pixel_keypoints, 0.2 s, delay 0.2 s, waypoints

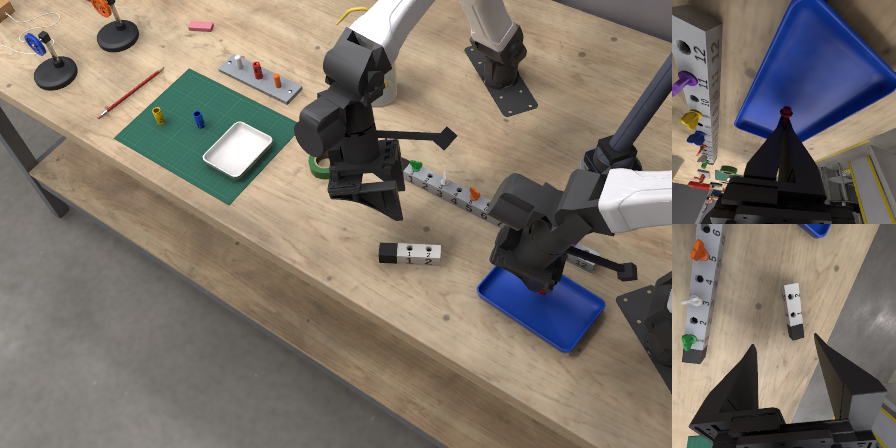R 100 -39 1195, 19 78 59, -11 62 -78, 75. L 306 96 1161, -18 42 89, -37 81 -46, 2. Camera 1070, -10 -56 -82

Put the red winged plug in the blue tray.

R551365501563436500560489500 L733551506693614501701576510
